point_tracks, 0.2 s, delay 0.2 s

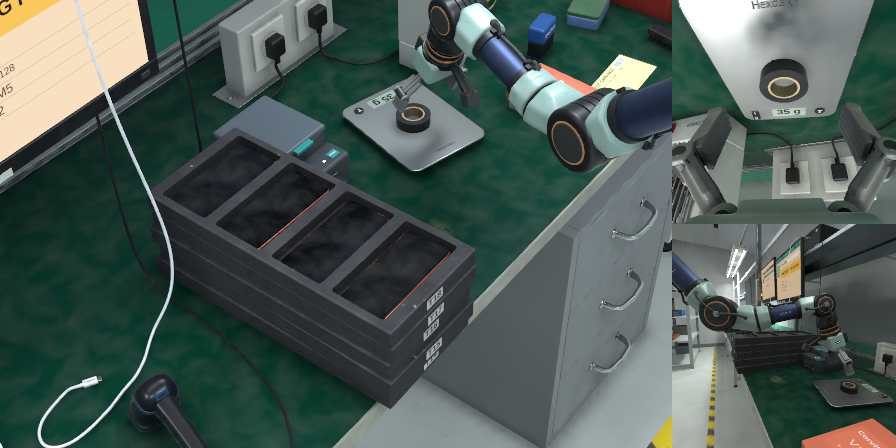R 152 -220 1925, -16 45 88, -84 41 -36, 96. Base. Camera 1277, -5 -72 -69
0: (440.1, 54.3, 1.820)
1: (450.4, 82.7, 1.946)
2: (395.7, 107.5, 1.904)
base: (0.000, 0.000, 0.000)

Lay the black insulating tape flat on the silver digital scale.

0: (449.4, 48.0, 1.787)
1: (459.3, 78.0, 1.913)
2: (403.8, 102.8, 1.871)
